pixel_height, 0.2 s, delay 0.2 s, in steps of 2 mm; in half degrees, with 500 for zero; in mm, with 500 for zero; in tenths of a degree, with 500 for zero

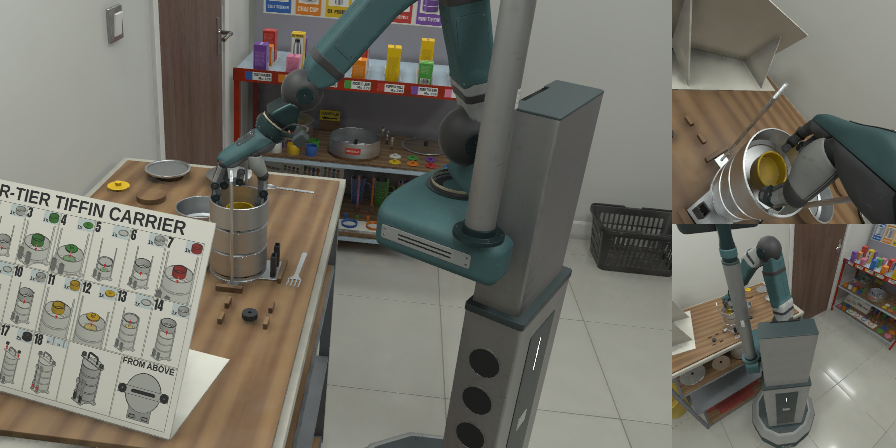R -147 561 1205, 1 100 -2, -99 1 -13, 39, tips 15 10 124, 15 83 125, 6 44 67. Base. Camera 1620, 3 45 90, 100 -6 0

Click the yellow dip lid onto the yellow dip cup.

R238183546500500500499t500501500i500499500m500500507 B500500500
